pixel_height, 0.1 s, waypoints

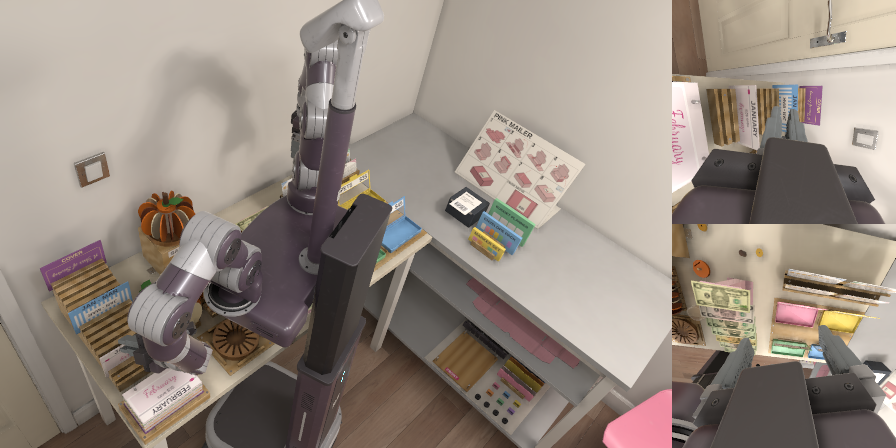R 38 1062 1366, 0 100 0, 44 0 90, 94. L -349 1192 697, -81 46 37, -24 -83 51, 12. Base. Camera 1434, 9 71 70, 99 -13 0

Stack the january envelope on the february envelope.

R303146371500501500500 L115336250474489485500 B500500500
